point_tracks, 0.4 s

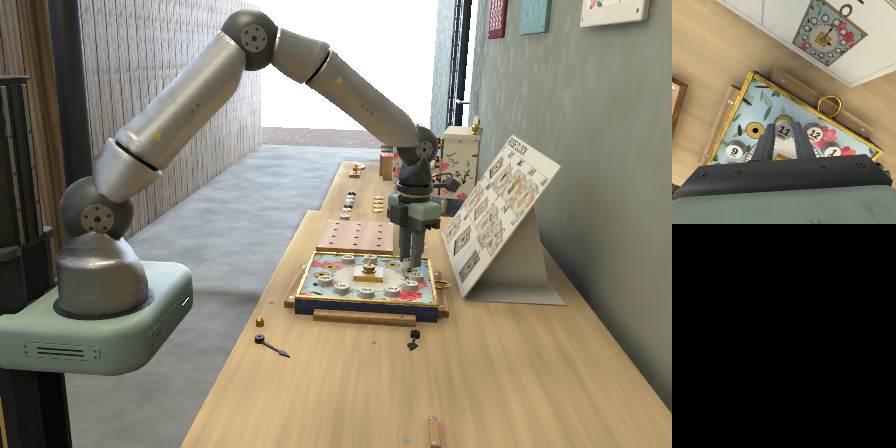R 148 69 1208, -3 96 28, 51 25 -82, 25. Base. Camera 453, 3 -96 -28
0: (413.1, 198.8, 1.174)
1: (402.5, 254.1, 1.226)
2: (416.4, 260.9, 1.189)
base: (0.000, 0.000, 0.000)

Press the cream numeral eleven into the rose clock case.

0: (412.6, 206.1, 1.179)
1: (405.8, 262.8, 1.220)
2: (412.0, 265.9, 1.204)
